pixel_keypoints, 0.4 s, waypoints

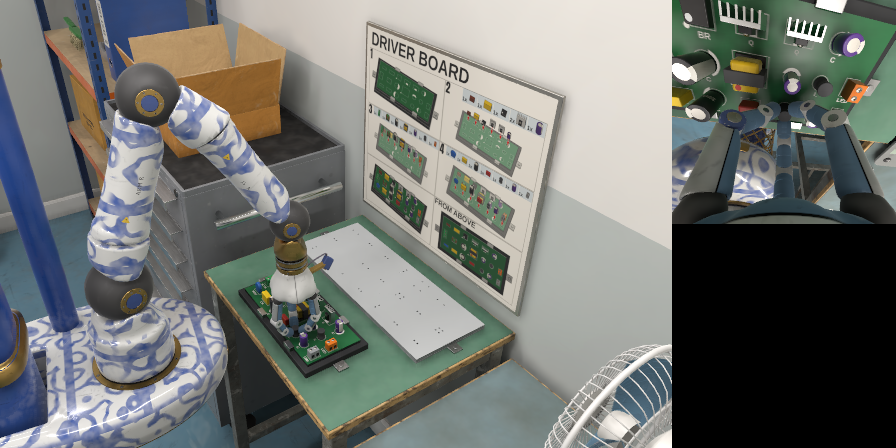R -82 206 1233, 1 84 54, 23 52 -82, 12, tips 0 -13 147, 12 7 147, -12 7 147. Base. Camera 879, -1 -84 -55

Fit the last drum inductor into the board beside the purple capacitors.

R456581499457645498460658502t500500500i500500499m500499500 B500500500
